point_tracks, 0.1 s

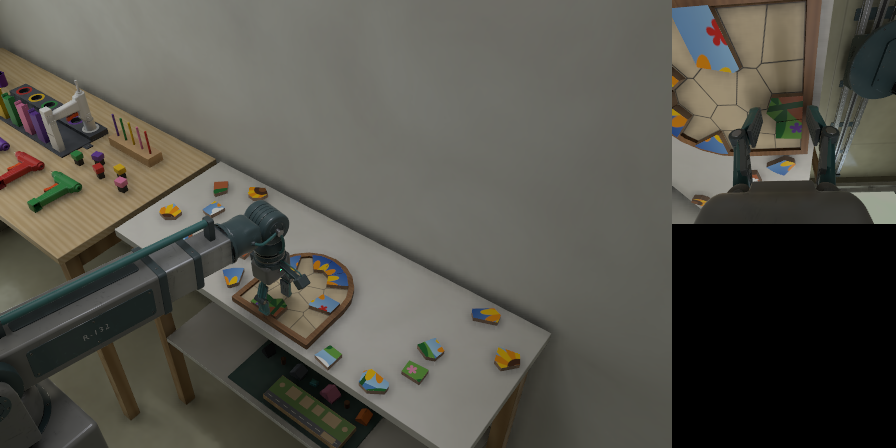R -135 168 1439, 2 75 66, -64 52 -57, 57. Base. Camera 1116, -2 -75 -66
0: (269.7, 260.0, 1.360)
1: (286.2, 288.6, 1.461)
2: (262.1, 308.9, 1.417)
base: (0.000, 0.000, 0.000)

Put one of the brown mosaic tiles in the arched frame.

0: (264.0, 246.3, 1.368)
1: (283.0, 276.9, 1.466)
2: (254.3, 294.0, 1.429)
